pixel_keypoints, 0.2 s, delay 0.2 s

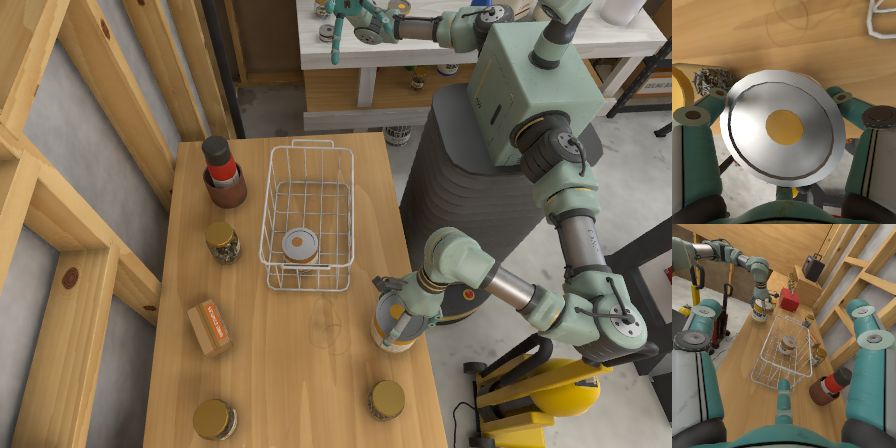R 33 -423 902, 8 92 -38, -99 10 4, 142, tips 0 -82 147, 71 41 147, -71 41 147. L 134 206 870, -29 66 70, -47 -73 49, 102, tips 0 59 146, 49 -29 147, -53 -30 147. Camera 951, 3 -49 -87

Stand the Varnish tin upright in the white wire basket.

R510156501551206501479220501 L605546393561566405589635405t500464493i457526487m546527488
